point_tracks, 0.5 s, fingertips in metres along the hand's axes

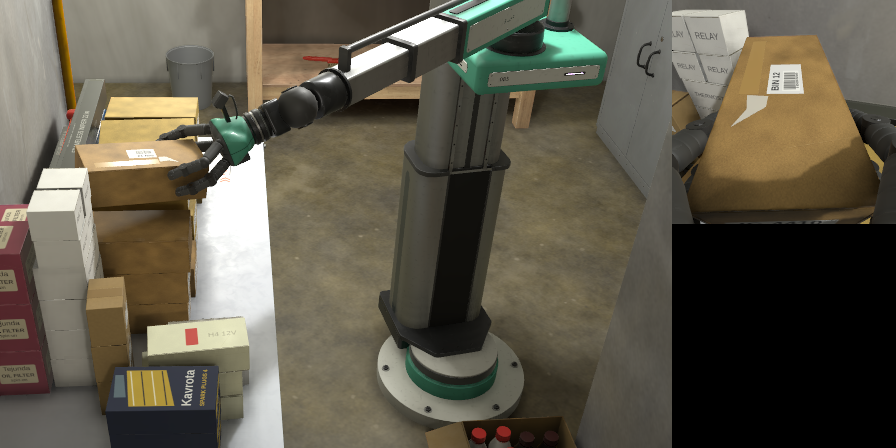R -284 -98 1444, -88 44 -19, -42 -52 74, 89, tips 18 -52 147, 18 52 147, -18 53 147, -18 -52 147. Camera 1962, 4 -83 -56
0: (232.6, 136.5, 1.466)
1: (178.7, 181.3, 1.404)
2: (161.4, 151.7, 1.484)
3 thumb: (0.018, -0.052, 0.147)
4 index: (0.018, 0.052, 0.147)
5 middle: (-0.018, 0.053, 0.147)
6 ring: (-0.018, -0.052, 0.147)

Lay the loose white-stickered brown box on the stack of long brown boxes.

0: (222.4, 164.7, 1.396)
1: (154.7, 203.9, 1.363)
2: (155.6, 174.7, 1.440)
3 thumb: (0.018, -0.039, 0.147)
4 index: (0.018, 0.030, 0.146)
5 middle: (-0.018, 0.032, 0.147)
6 ring: (-0.018, -0.030, 0.146)
